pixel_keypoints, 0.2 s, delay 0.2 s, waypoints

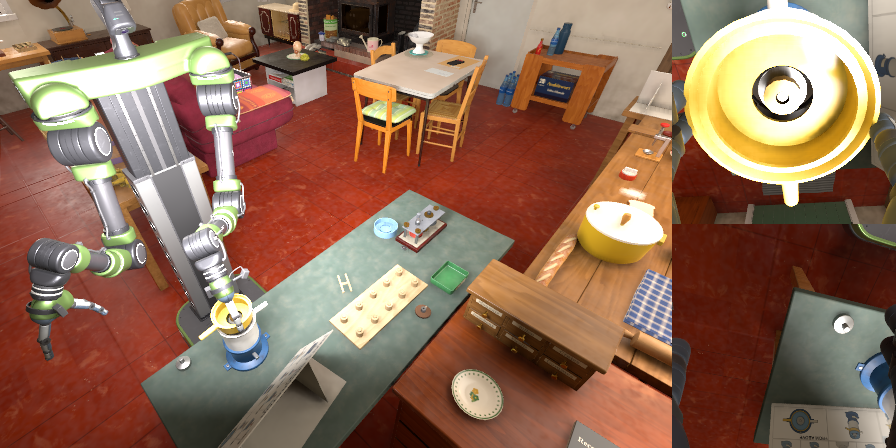R -694 286 933, 3 75 66, 44 -61 67, 126, tips 0 -75 145, 12 74 147, -12 74 146. L -313 260 1043, 3 75 66, 58 52 -62, 117, tips 0 67 146, 12 -67 147, -12 -67 147. Base. Camera 1875, -3 -75 -66

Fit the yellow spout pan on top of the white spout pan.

R215618500216691503264628498t500500500i500500500m500500500 L386589501403649505387608496t500490502i500508502m500508502 B500500500
